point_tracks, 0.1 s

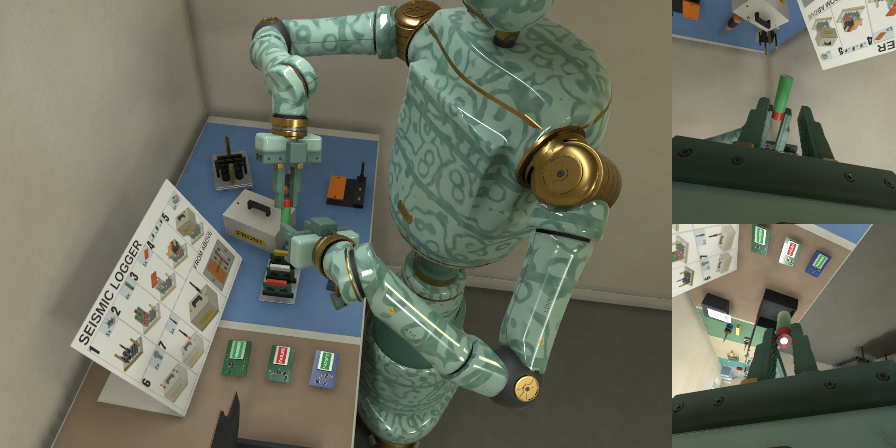R -91 -43 892, -7 95 29, 88 -8 48, 17. L -69 8 856, -49 -30 82, -87 8 -48, 34. Base. Camera 1040, 5 -66 -75
0: (288.4, 134.0, 0.857)
1: (275.8, 200.2, 0.883)
2: (294.6, 199.1, 0.901)
10: (328.4, 251.1, 0.757)
11: (282.0, 229.2, 0.843)
12: (309.9, 226.4, 0.869)
base: (0.000, 0.000, 0.000)

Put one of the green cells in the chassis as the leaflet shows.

0: (287.6, 133.6, 0.858)
1: (276.9, 199.7, 0.885)
2: (292.3, 198.8, 0.900)
10: (327.3, 250.3, 0.759)
11: (281.3, 228.5, 0.844)
12: (309.2, 225.8, 0.871)
base: (0.000, 0.000, 0.001)
